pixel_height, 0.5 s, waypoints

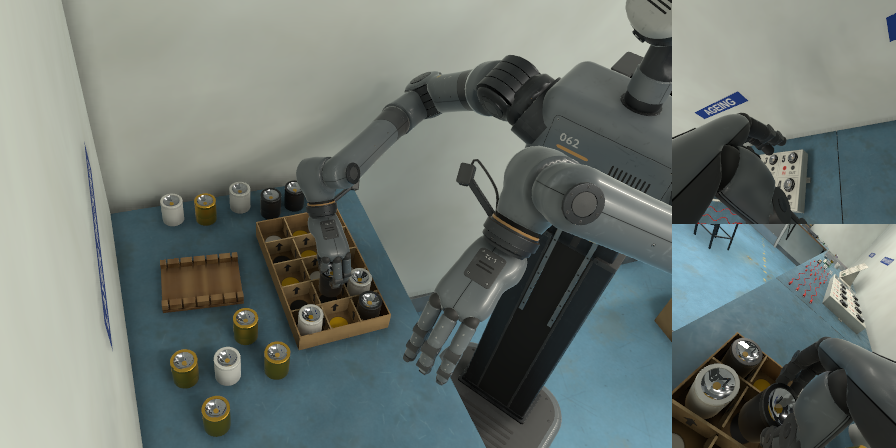R 92 1071 902, -1 100 0, 35 0 -94, 45, tips 17 15 123, 26 77 124, 6 77 124, -14 43 56. L 197 651 463, 0 100 0, 63 0 78, 96, tips 17 13 122, 29 -106 123, 6 -107 125, -18 -107 121. Base. Camera 1186, 7 71 70, 100 -9 0

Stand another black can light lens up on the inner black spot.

R330282069500500500486t501520497i499490498m500490498r500500500 L444328535 B500500500
